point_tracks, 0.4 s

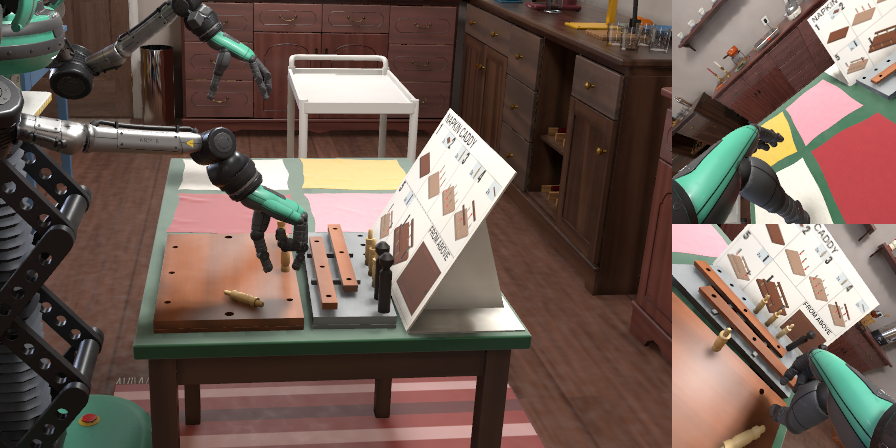R -86 62 1443, 1 97 24, 97 -7 23, 18, tips 15 24 124, 15 69 126, 7 43 74, -10 41 63, -22 40 58. L -211 -281 1959, -2 94 34, -99 2 -12, 96, tips 15 12 123, 21 -106 124, 4 -106 125, -13 -107 122, -28 -104 102. Base. Camera 1406, 3 -94 -34
0: (279.4, 188.1, 1.414)
1: (269.8, 262.7, 1.439)
2: (293.0, 260.8, 1.447)
3: (0.015, 0.024, 0.124)
4: (0.015, 0.069, 0.126)
5: (0.007, 0.043, 0.074)
6: (-0.010, 0.041, 0.063)
7: (-0.022, 0.040, 0.058)
10: (236.9, 37.5, 1.918)
11: (210.5, 93.4, 1.952)
12: (264.3, 93.4, 1.965)
13: (0.015, 0.012, 0.123)
14: (0.021, -0.106, 0.124)
15: (0.004, -0.106, 0.125)
16: (-0.013, -0.107, 0.122)
17: (-0.028, -0.104, 0.102)
base: (0.000, 0.000, 0.000)

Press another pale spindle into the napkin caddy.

0: (260.9, 185.2, 1.427)
1: (256.4, 262.0, 1.431)
2: (281.2, 258.1, 1.448)
3: (0.015, 0.021, 0.124)
4: (0.015, 0.073, 0.125)
5: (0.007, 0.044, 0.074)
6: (-0.010, 0.041, 0.065)
7: (-0.022, 0.039, 0.059)
10: (236.8, 37.5, 1.918)
11: (210.5, 93.4, 1.951)
12: (264.3, 93.4, 1.965)
